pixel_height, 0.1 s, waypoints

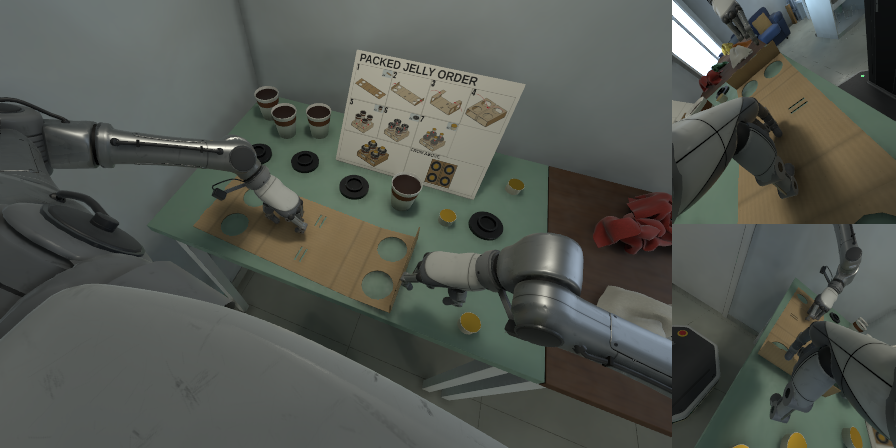R 185 577 204, 0 100 0, -90 0 43, 39, tips 13 13 129, 16 89 130, 7 47 80, -11 43 72. L -130 662 420, 1 100 0, -91 1 43, 30, tips 15 -19 122, 16 -83 123, 7 -47 81, -11 -43 71. Base. Head 28 57. Camera 668, 0 84 54, 100 0 0

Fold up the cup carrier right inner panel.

R430296066499500499504t499496503i500503503m500500500r500500500 L287228000500499501508t499503501i497488503m500500500r500500500 B501500499 E497498
